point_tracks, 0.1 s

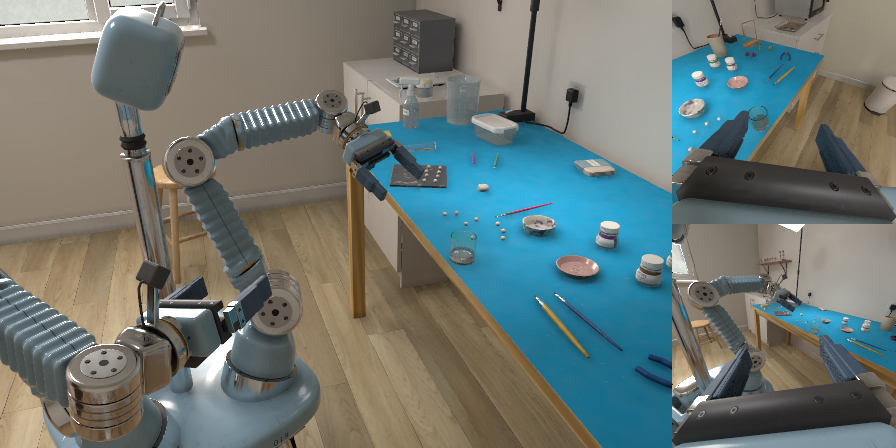R -141 86 780, 40 -37 84, 89 -5 -45, 94. L 127 -85 1189, 63 69 -36, -76 44 -48, 94. Camera 634, -3 -89 -45
0: (170.4, 336.3, 0.679)
1: (194.3, 288.5, 0.805)
2: (264.5, 288.4, 0.754)
10: (360.1, 142.3, 1.233)
11: (377.7, 192.5, 1.162)
12: (418.0, 169.5, 1.217)

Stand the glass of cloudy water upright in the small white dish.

0: (170.5, 336.3, 0.679)
1: (194.3, 288.6, 0.805)
2: (264.5, 288.3, 0.754)
10: (375.7, 143.3, 1.225)
11: (392.8, 197.4, 1.165)
12: (430.2, 176.9, 1.228)
